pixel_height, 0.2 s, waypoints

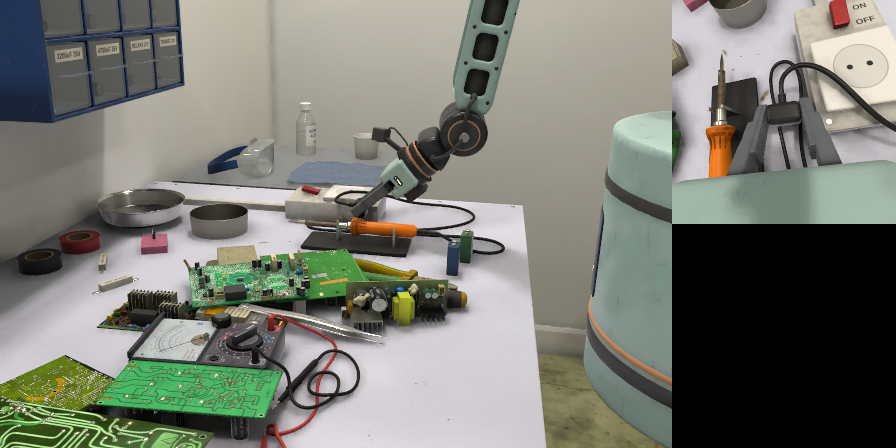R 33 353 1136, -74 65 17, 23 0 97, 33. Camera 388, 0 31 95, 100 0 0

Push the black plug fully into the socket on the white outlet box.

R354184080500499499468
